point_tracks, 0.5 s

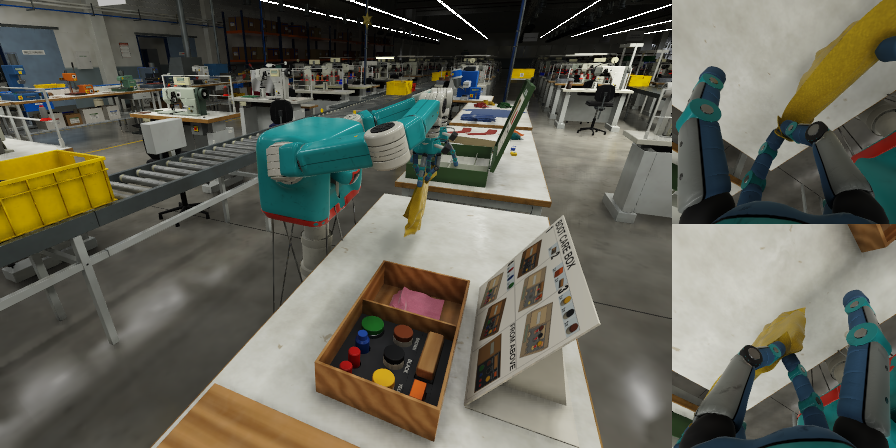R 277 -148 1085, 1 90 43, -92 -16 35, 0, tips 0 -7 124, 76 0 122, 0 6 125, -75 0 122. L 349 -222 1234, 2 90 43, -39 40 -83, 0, tips 0 5 123, 75 0 122, 0 -8 123, -76 0 121. Base. Camera 616, -1 -90 -43
0: (427.5, 137.1, 1.033)
1: (426.6, 176.1, 1.081)
2: (420.1, 175.4, 1.088)
3: (0.000, -0.007, 0.124)
4: (0.076, 0.000, 0.122)
5: (0.000, 0.006, 0.125)
6: (-0.075, 0.000, 0.122)
10: (436.5, 126.5, 1.182)
11: (432.4, 161.6, 1.225)
12: (433.2, 160.2, 1.242)
13: (0.000, 0.005, 0.123)
14: (0.075, 0.000, 0.122)
15: (0.000, -0.008, 0.123)
16: (-0.076, 0.000, 0.121)
base: (0.000, 0.000, 0.000)

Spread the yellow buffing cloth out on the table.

0: (426.6, 135.6, 1.032)
1: (425.6, 174.6, 1.081)
2: (419.2, 173.9, 1.088)
3: (0.000, 0.008, 0.116)
4: (0.075, 0.000, 0.122)
5: (0.000, -0.015, 0.112)
6: (-0.076, 0.000, 0.122)
10: (436.1, 125.5, 1.181)
11: (431.9, 160.6, 1.225)
12: (432.8, 159.2, 1.241)
13: (0.000, -0.005, 0.116)
14: (0.076, 0.000, 0.122)
15: (0.000, 0.008, 0.113)
16: (-0.075, 0.000, 0.122)
